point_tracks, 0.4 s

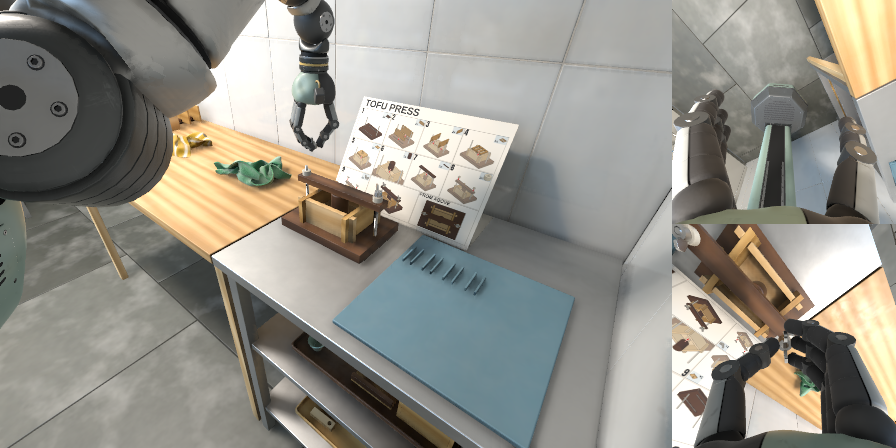R -50 -190 752, -4 84 54, -97 11 -23, 12, tips 0 -14 144, 23 9 145, 0 15 147, -23 9 145. L -500 -79 649, -1 83 55, 97 -12 19, 126, tips 0 76 145, 23 -74 147, 0 -74 147, -23 -74 147. Base. Camera 483, 0 -83 -55
0: (312.9, 83.8, 0.686)
1: (319.7, 139.6, 0.755)
2: (306.1, 140.3, 0.748)
3: (0.000, -0.014, 0.144)
4: (0.023, 0.009, 0.145)
5: (0.000, 0.015, 0.147)
6: (-0.023, 0.009, 0.145)
10: (53.0, 121.5, 0.582)
11: (122.1, 179.2, 0.662)
12: (39.0, 186.3, 0.635)
13: (0.000, 0.076, 0.145)
14: (0.023, -0.074, 0.147)
15: (0.000, -0.074, 0.147)
16: (-0.023, -0.074, 0.147)
base: (0.000, 0.000, 0.000)

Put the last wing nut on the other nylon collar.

0: (298.6, 87.1, 0.726)
1: (303.5, 139.9, 0.794)
2: (295.5, 140.6, 0.787)
3: (0.000, -0.006, 0.141)
4: (0.023, 0.008, 0.145)
5: (0.000, 0.004, 0.143)
6: (-0.023, 0.008, 0.144)
10: (53.1, 121.5, 0.582)
11: (122.3, 179.2, 0.662)
12: (39.2, 186.3, 0.635)
